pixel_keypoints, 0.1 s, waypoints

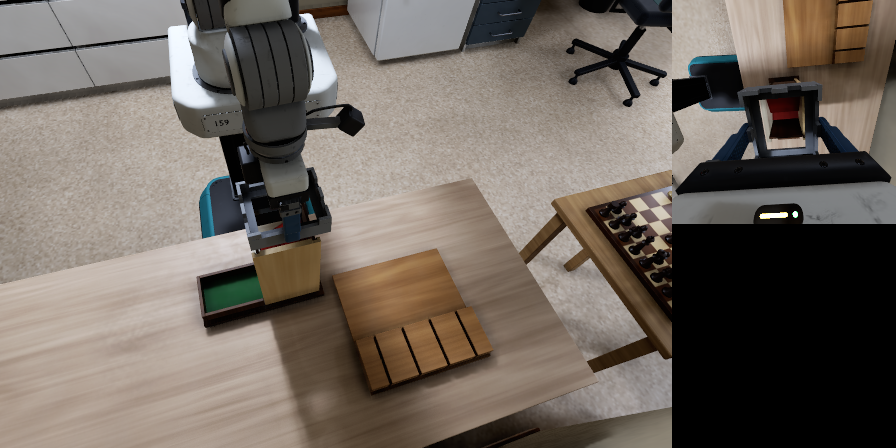R -75 -29 550, -5 53 85, 30 82 -49, 93. Base. Camera 709, 5 -54 -84

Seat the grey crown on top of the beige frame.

R437396525436439516452526524 B500500500
